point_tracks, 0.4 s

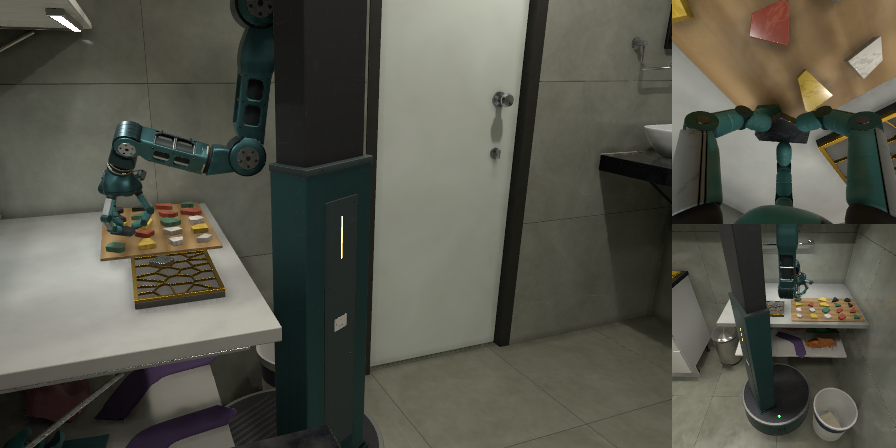R -521 14 1345, -1 96 30, 72 21 -66, 33, tips 0 -25 136, 21 12 137, -23 13 137. Base. Camera 470, 1 -96 -29
0: (119.0, 181.3, 1.310)
1: (119.0, 226.5, 1.363)
2: (129.1, 231.3, 1.328)
3: (0.000, -0.025, 0.136)
4: (0.021, 0.012, 0.137)
5: (-0.023, 0.013, 0.137)
base: (0.000, 0.000, 0.000)

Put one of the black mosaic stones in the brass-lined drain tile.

0: (130.7, 190.8, 1.223)
1: (130.9, 239.7, 1.269)
2: (140.4, 243.2, 1.246)
3: (0.000, -0.021, 0.134)
4: (0.013, 0.008, 0.132)
5: (-0.015, 0.009, 0.132)
